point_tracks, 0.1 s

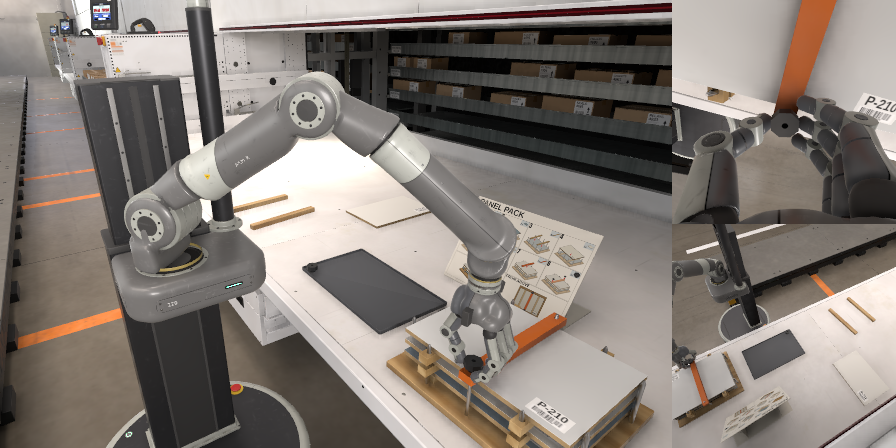R 283 281 914, 1 92 39, 73 26 -63, 33, tips 0 -28 176, 30 25 177, 0 29 178, -30 23 177. Base. Camera 1342, -1 -92 -39
0: (479.1, 310.3, 0.866)
1: (460.3, 353.5, 0.931)
2: (484.3, 365.3, 0.897)
3: (0.000, -0.028, 0.176)
4: (0.030, 0.025, 0.177)
5: (0.000, 0.029, 0.178)
6: (-0.030, 0.023, 0.177)
base: (0.000, 0.000, 0.000)

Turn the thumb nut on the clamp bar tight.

0: (479.6, 310.5, 0.866)
1: (467.4, 353.6, 0.930)
2: (478.1, 365.4, 0.897)
3: (0.000, -0.019, 0.174)
4: (0.030, 0.023, 0.177)
5: (0.000, 0.024, 0.177)
6: (-0.030, 0.021, 0.177)
